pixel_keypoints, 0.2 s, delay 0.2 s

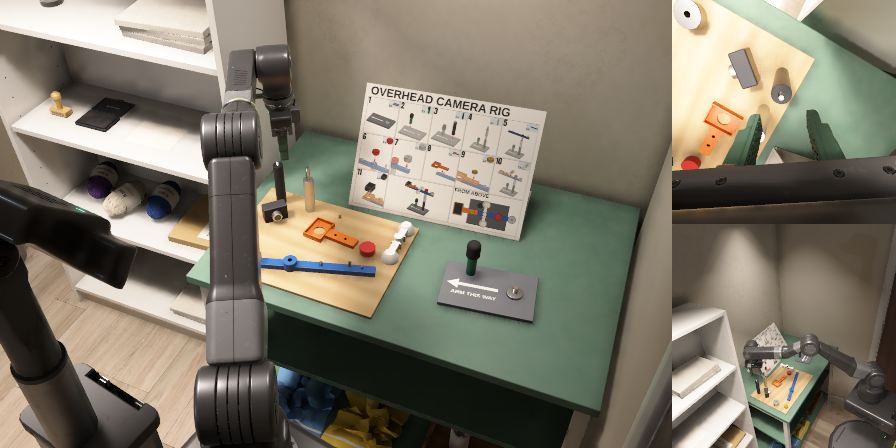R -124 -178 1654, 3 74 67, -14 -66 73, 45. Camera 1143, -3 -74 -67

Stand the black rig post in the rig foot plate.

R439341514446416513443392513
